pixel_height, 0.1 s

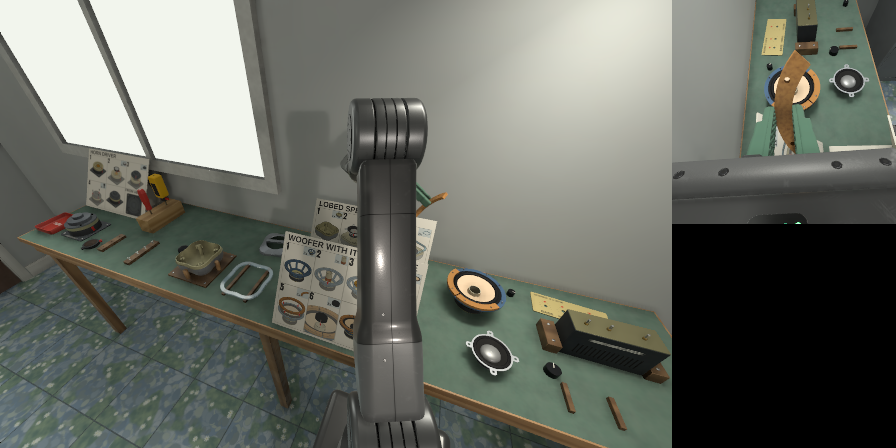R 260 395 660, 74 64 -23, -29 0 -96, 16. Base. Camera 758, 0 59 81, 100 0 0

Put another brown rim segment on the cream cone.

R425199363500500500493 B500456500
